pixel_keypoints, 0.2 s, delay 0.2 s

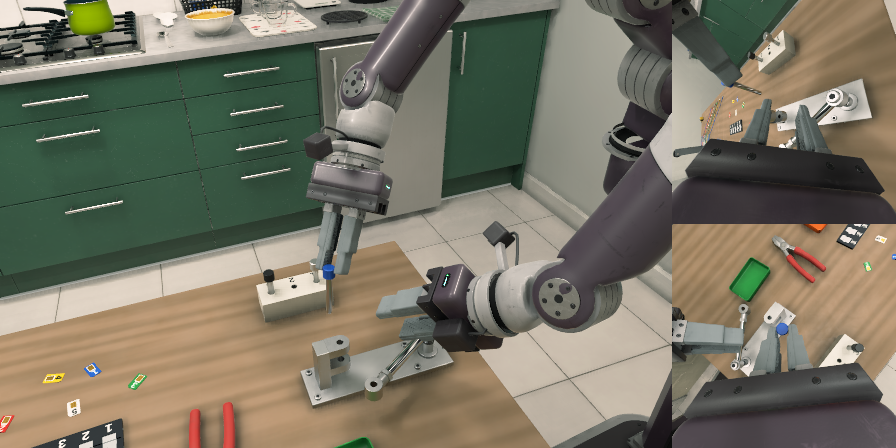R -3 50 668, -22 98 0, -90 -20 38, 15. L 79 117 649, -65 24 73, 66 65 37, 36. Camera 561, -5 -83 -55

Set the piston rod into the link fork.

R519426436507574454492568447 L675643491594687473572634483
